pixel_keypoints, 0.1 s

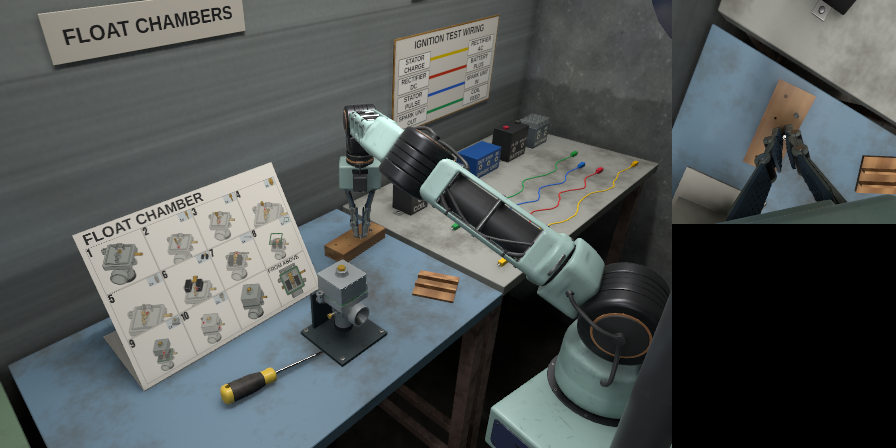R 60 11 1263, 3 86 52, 100 0 -5, 7. Base. Camera 719, -3 -86 -52

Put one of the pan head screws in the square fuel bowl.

R523430489520495489527495489
